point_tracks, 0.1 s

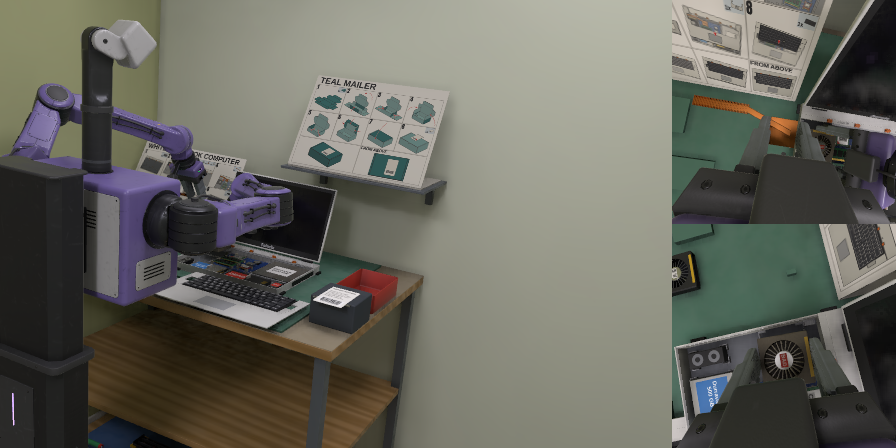R -365 52 2024, -52 73 45, 48 -19 86, 63. L -428 -89 2052, 13 74 66, 90 19 -40, 34. Base. Camera 1486, 10 -96 -26
0: (232.6, 210.9, 1.970)
1: (206.1, 243.0, 1.988)
2: (223.3, 237.3, 2.059)
10: (184.7, 163.1, 1.973)
11: (202.9, 195.8, 2.041)
12: (188.7, 192.7, 2.063)
base: (0.000, 0.000, 0.000)

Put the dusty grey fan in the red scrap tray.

0: (246.8, 209.6, 1.938)
1: (221.7, 240.3, 1.974)
2: (240.4, 236.8, 2.028)
10: (184.7, 163.1, 1.972)
11: (198.6, 194.8, 2.047)
12: (193.0, 193.6, 2.055)
base: (0.000, 0.000, 0.001)
